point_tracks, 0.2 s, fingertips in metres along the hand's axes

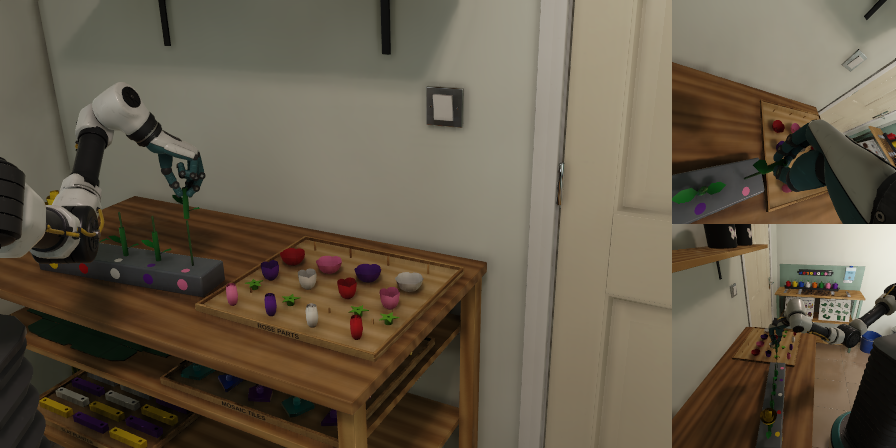R -317 -71 1506, 5 93 37, 90 -20 39, 3, tips 15 38 125, 23 55 126, 6 56 126, -10 41 61, -22 40 55. Base. Camera 693, -5 -93 -37
0: (175.1, 132.6, 1.463)
1: (177.2, 189.8, 1.502)
2: (188.1, 187.8, 1.511)
3 thumb: (0.015, 0.038, 0.125)
4 index: (0.023, 0.055, 0.126)
5 middle: (0.006, 0.056, 0.126)
6 ring: (-0.010, 0.041, 0.061)
7 little: (-0.022, 0.040, 0.055)
base: (0.000, 0.000, 0.000)

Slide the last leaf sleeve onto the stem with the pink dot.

0: (175.1, 135.0, 1.464)
1: (177.9, 191.9, 1.504)
2: (187.4, 190.2, 1.512)
3 thumb: (0.015, 0.043, 0.123)
4 index: (0.023, 0.052, 0.125)
5 middle: (0.006, 0.053, 0.125)
7 little: (-0.021, 0.040, 0.055)
